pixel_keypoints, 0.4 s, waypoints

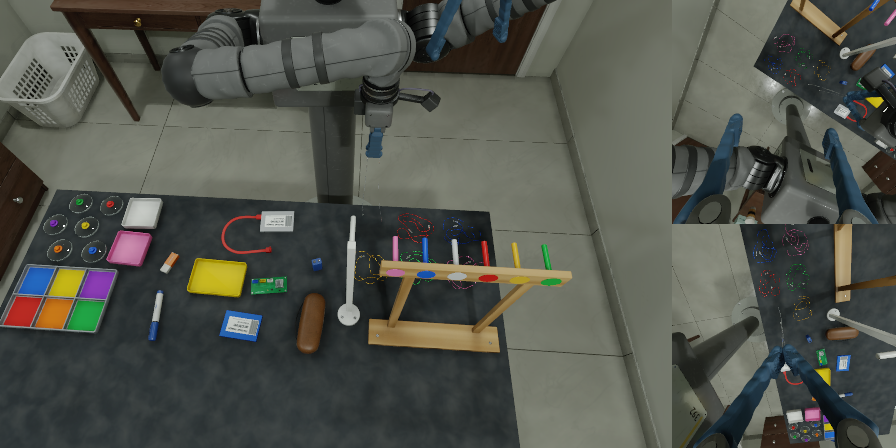R 80 -157 866, 2 48 88, -7 87 -48, 0. L 242 -337 759, 2 48 87, -94 30 -15, 124. Camera 1092, -1 -49 -87

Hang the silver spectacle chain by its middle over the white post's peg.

R519398414518449425517461424 L649137500
